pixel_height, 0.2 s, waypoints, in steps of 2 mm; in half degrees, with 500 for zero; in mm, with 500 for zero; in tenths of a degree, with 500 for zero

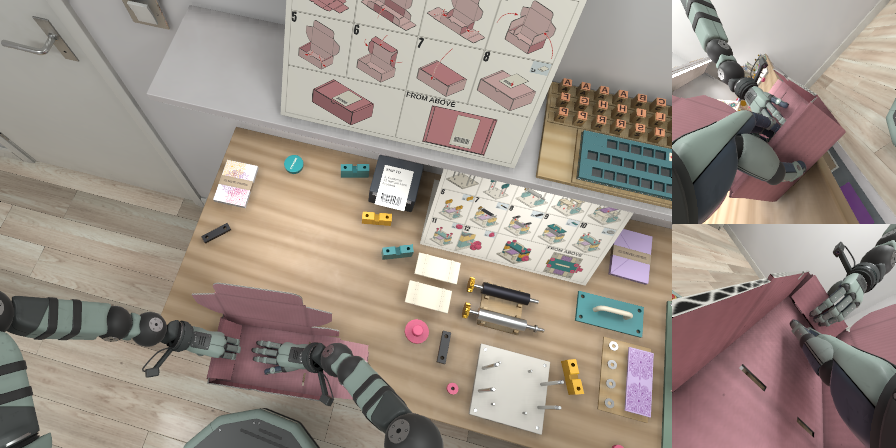R -130 1220 102, -12 99 3, -98 -12 18, 25, tips 47 87 63, 23 121 81, 3 129 85, -15 122 82. L -282 1168 118, 16 99 -2, -97 16 15, 34, tips 13 -17 104, 18 -63 105, 3 -65 105, -10 -62 102. Base. Camera 1980, -1 94 35, 100 1 0

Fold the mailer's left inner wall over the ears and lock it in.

R291362375497501493484t500500500i500499501m500472520r500500500 L221351404500500501480t501487498i499510499m500503500r500504500 B500500500
